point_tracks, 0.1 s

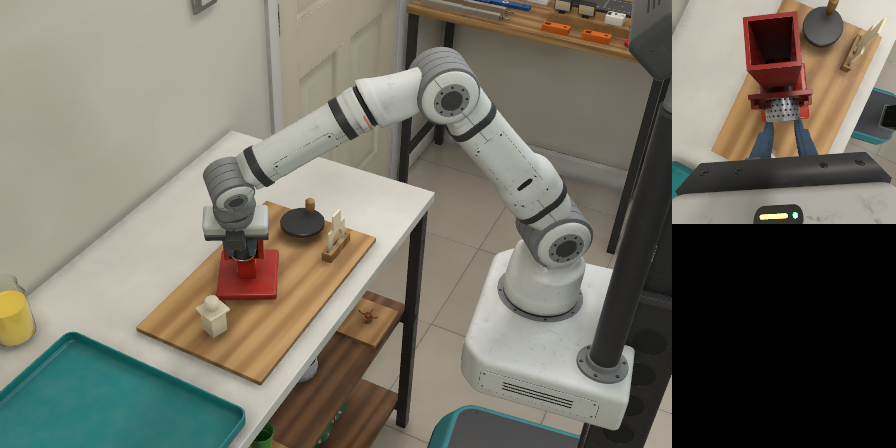R -175 46 1493, -1 49 87, 100 -1 2, 29. Camera 1112, 0 -79 -62
0: (234.1, 215.0, 1.389)
1: (227.1, 247.8, 1.492)
2: (253.5, 247.5, 1.493)

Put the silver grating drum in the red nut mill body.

0: (234.4, 213.0, 1.393)
1: (227.3, 245.8, 1.497)
2: (253.6, 245.5, 1.498)
